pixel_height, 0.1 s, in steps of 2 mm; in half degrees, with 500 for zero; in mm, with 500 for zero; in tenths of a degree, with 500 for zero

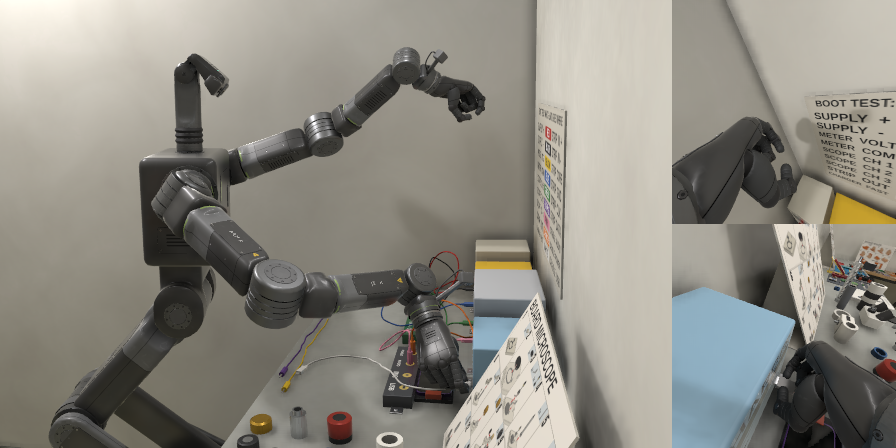R 215 553 1058, 42 90 -7, -17 0 -99, 5, tips 16 33 107, 18 60 108, 6 45 63, -10 43 55, -22 42 50. L 348 81 1573, 43 90 -12, -78 30 -54, 9, tips 17 -30 107, 18 -64 108, 7 -44 74, -10 -40 66, -21 -39 59. Base. Camera 1339, -1 21 98, 100 5 0

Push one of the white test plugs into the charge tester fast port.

R468387394500500500495t504515492i504484489m500500500r500500500l500500500 L474118629500500500499t500500500i500501499m500500500r500500500l500500500 B500500500
